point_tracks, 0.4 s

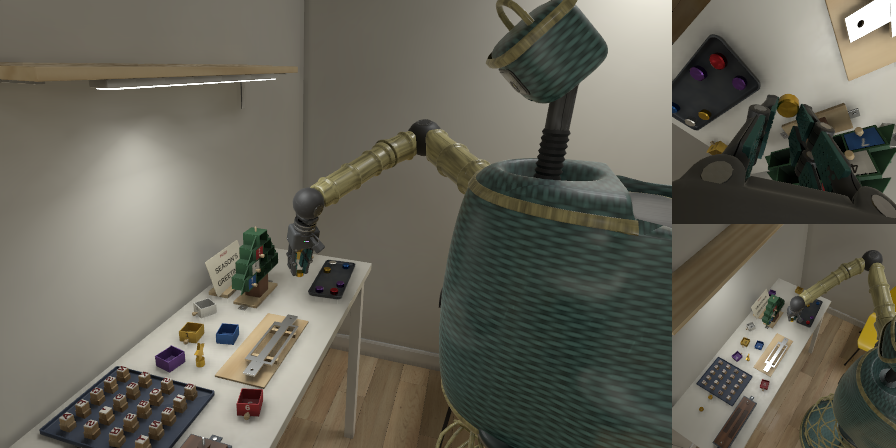R -115 125 1367, -17 79 59, -90 12 -42, 25. Base. Camera 722, 3 -94 -34
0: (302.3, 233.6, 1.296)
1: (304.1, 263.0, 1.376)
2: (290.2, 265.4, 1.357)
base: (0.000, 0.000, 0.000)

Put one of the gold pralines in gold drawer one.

0: (272.8, 240.3, 1.220)
1: (280.1, 271.7, 1.297)
2: (264.9, 272.3, 1.290)
